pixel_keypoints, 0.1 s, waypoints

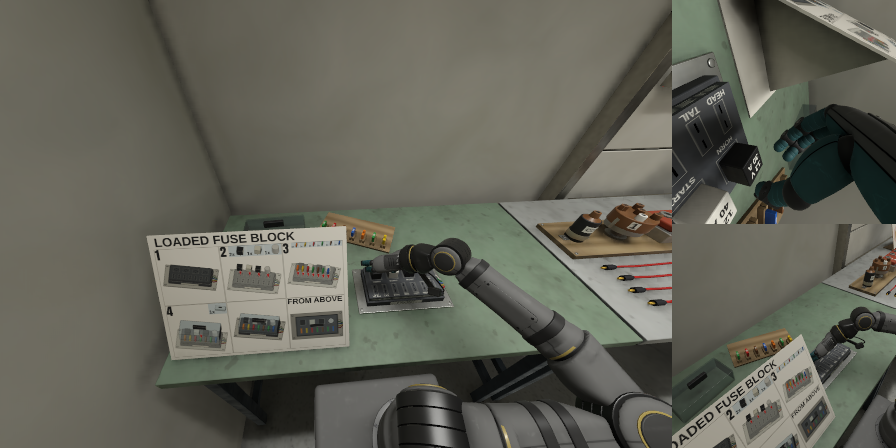R 115 117 628, -6 19 98, -100 4 -7, 34, tips 13 16 105, 18 63 106, 4 62 105. Base. Camera 591, 0 -76 -65

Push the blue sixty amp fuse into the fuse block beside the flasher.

R552559498548559498532560499t500500500i501500500m500501500 B500500500
